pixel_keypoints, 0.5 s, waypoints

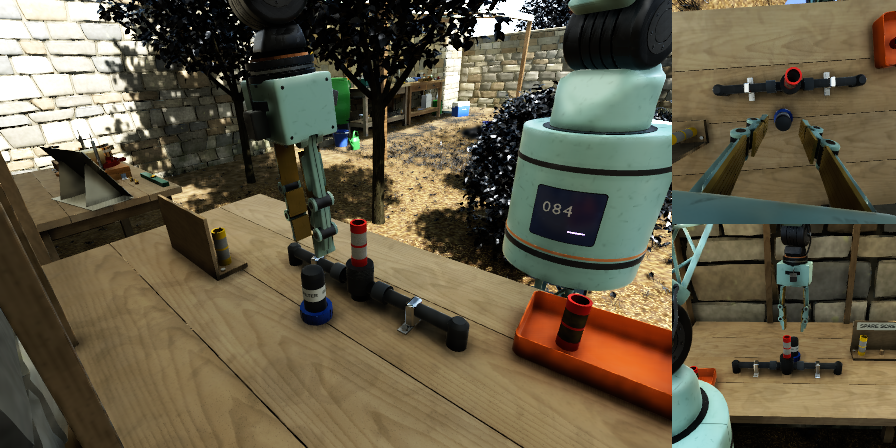R -41 15 556, 13 88 46, 56 32 -77, 62. Camera 411, -5 -91 -42

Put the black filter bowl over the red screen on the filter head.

R466431524460521511487548517
